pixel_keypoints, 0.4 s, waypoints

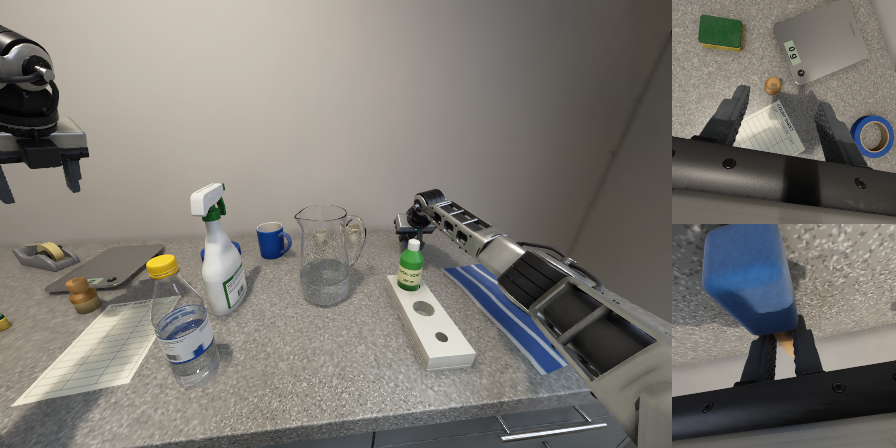R 234 47 755, -2 49 87, -100 2 -4, 16. L -496 -59 377, -50 67 55, 44 -35 83, 64. Base. Head -21 23. Camera 667, 0 -92 -39

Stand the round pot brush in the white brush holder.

R583453390567484412562486405 L224464662262519623201547645 B500500500
